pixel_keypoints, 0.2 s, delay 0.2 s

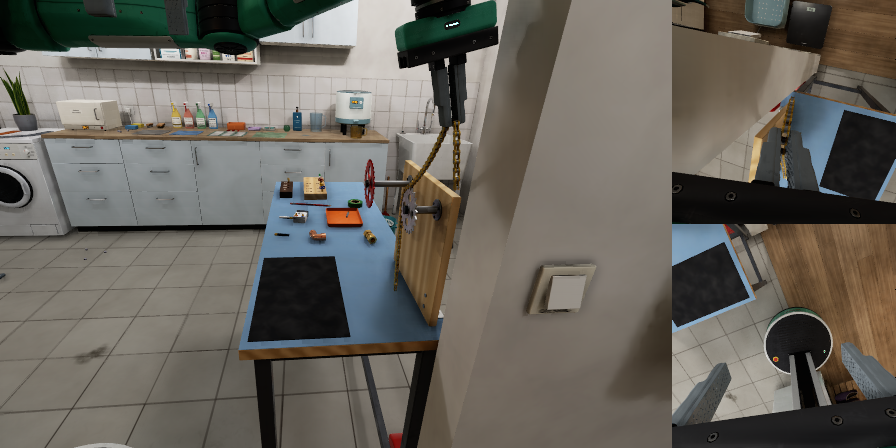R -188 -207 323, -3 92 40, -9 40 -91, 110. L 157 -147 447, 24 88 42, -97 26 1, 7. Camera 1350, 3 -92 -40

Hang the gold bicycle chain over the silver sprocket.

R280070499344201499259162499 L610305471614446476629441475
